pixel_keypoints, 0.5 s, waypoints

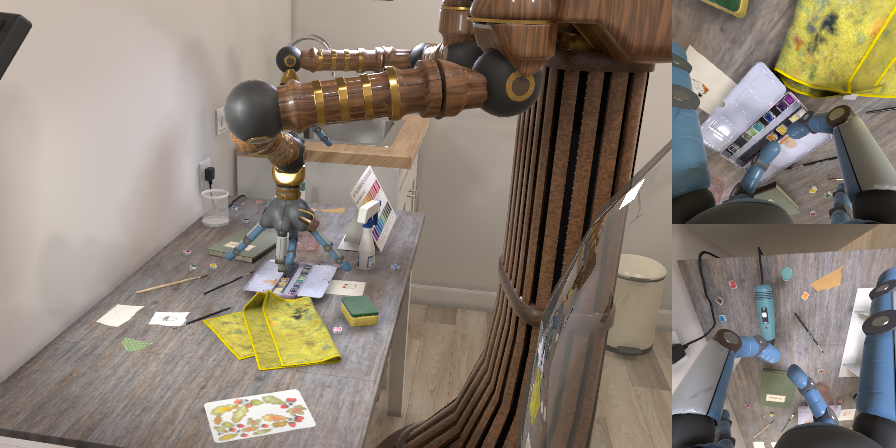R -146 -226 2285, -2 95 32, 51 29 -81, 21, tips 0 -20 163, 144 0 160, 0 20 163, -146 0 157. L -119 105 1776, -4 94 34, -16 33 -93, 21, tips 0 20 163, 146 0 158, 0 -21 163, -143 0 160. Base. Camera 749, 3 -95 -33

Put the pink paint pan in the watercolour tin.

R453334500450389500456393500t500500499i504500496m500500500r499500500 L491520412487601410487588417t500501500i499500501m500500500r496500496 B500500500
